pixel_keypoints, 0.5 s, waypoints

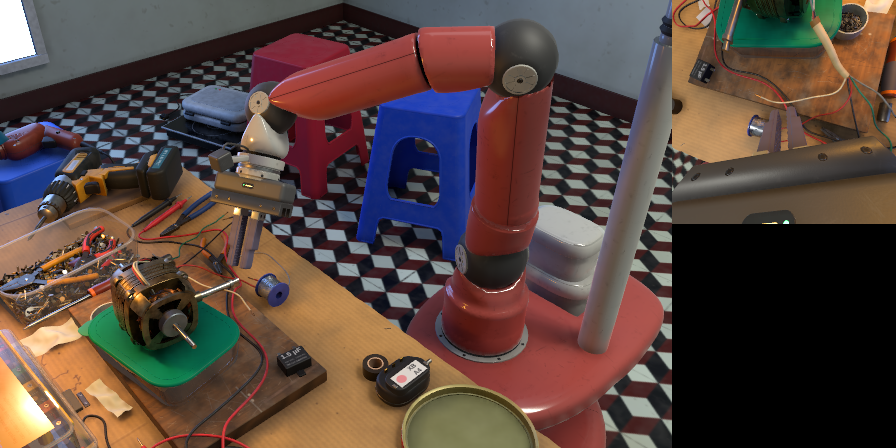R -139 51 993, -21 98 2, -93 -20 32, 10. Camera 673, -2 -82 -57

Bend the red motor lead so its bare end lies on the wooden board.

R406423527421542528397543517
